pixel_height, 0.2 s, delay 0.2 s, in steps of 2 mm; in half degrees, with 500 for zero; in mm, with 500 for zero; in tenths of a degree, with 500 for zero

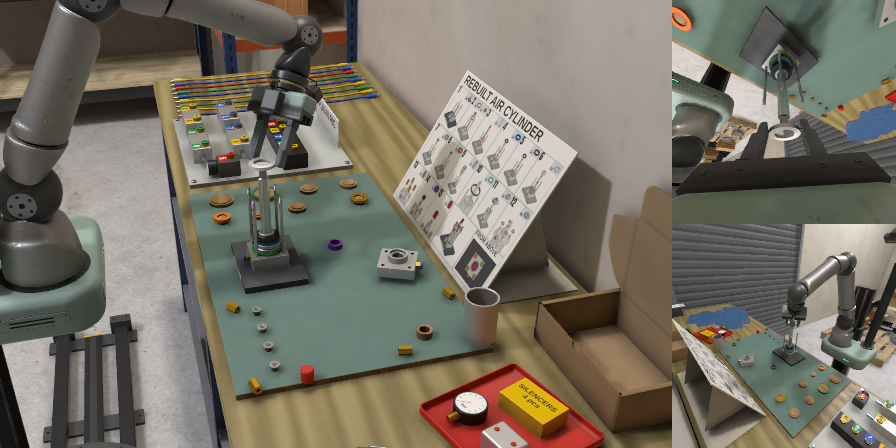R -126 578 1274, -28 82 -49, 87 0 -49, 45. Base. Camera 1667, 0 49 87, 100 1 0

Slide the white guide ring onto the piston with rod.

R267169532500500500491
